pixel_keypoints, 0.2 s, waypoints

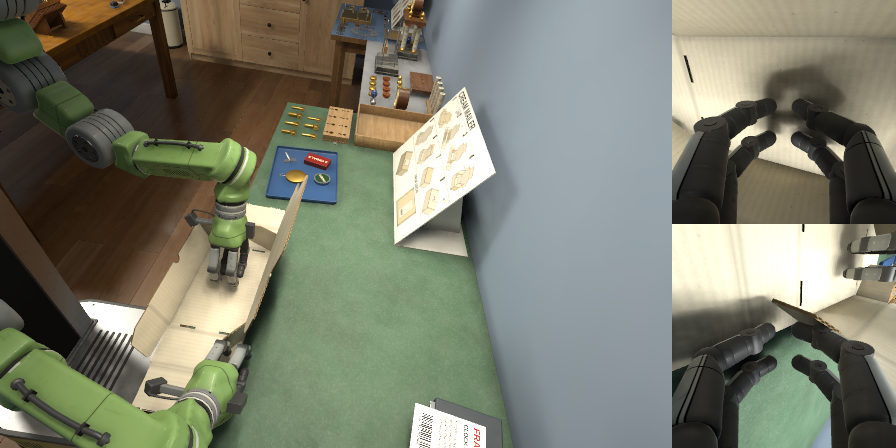R -179 247 639, 4 -3 100, 17 -98 -3, 14, tips 18 -15 147, 18 15 146, -18 15 147, -18 -15 146. L -231 110 783, -15 88 45, 9 -44 89, 13, tips 19 14 146, 18 -15 147, -18 -15 147, -18 15 147. Base. Camera 1495, 12 -70 -70

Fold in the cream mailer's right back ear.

R353707554379683543382661546t500500500i500500500m500499499r500500500 L394507512397569519390588503t499514504i500500501m500500500r500505502 B500500500
